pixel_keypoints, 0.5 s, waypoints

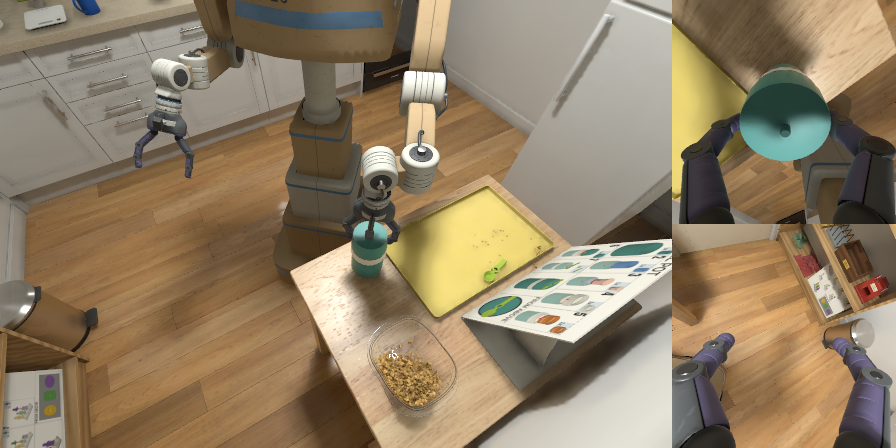R -464 -151 851, -25 92 31, -96 -19 -22, 106, tips 0 -62 146, 0 61 147. L 86 34 788, 2 58 81, -99 -13 11, 80, tips 0 50 146, 0 -47 146. Base. Camera 805, -2 -58 -82

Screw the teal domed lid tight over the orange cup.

R332348499351423499305408501t500500499i500500500 L537476506523502525542539485t500461492i500557480 B500500500
